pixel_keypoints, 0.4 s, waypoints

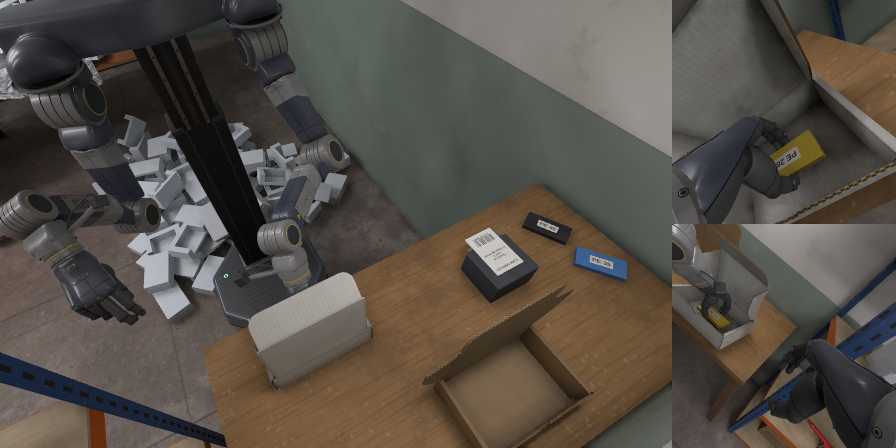R -404 159 690, 26 64 72, 63 45 -63, 46, tips 15 16 124, 23 77 125, 6 78 125, -10 40 66, -21 39 59. L -59 236 797, 8 60 80, -45 -69 57, 43, tips 15 -17 125, 24 -75 126, 7 -75 126, -10 -41 59, -22 -41 53. Base. Camera 1643, -8 -60 -79

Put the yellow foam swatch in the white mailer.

R250569500292602502302635497t500500500i500500500m500500499r500500499l501500499 L466623518470641513479672518t500498499i499502499m500503499r500500504l501501504 B500500500
